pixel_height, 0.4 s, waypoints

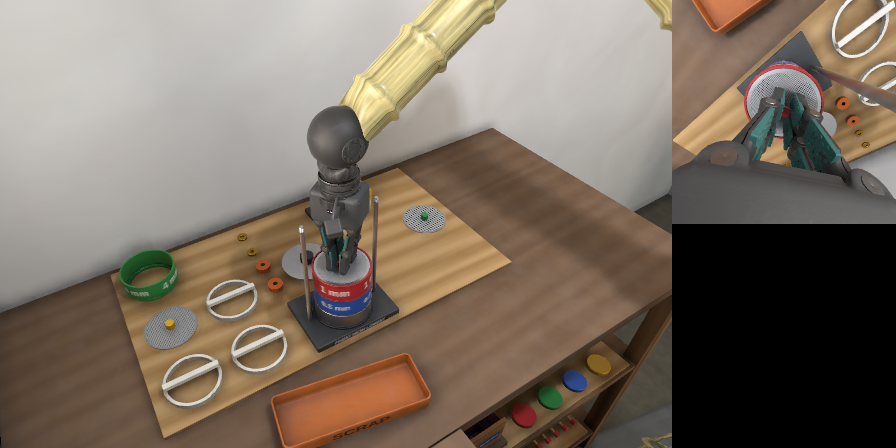R -7 598 607, 0 100 -1, -91 0 41, 10. Base. Camera 748, -2 65 76, 100 3 0

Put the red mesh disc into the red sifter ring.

R341263133500500500490 B500500500
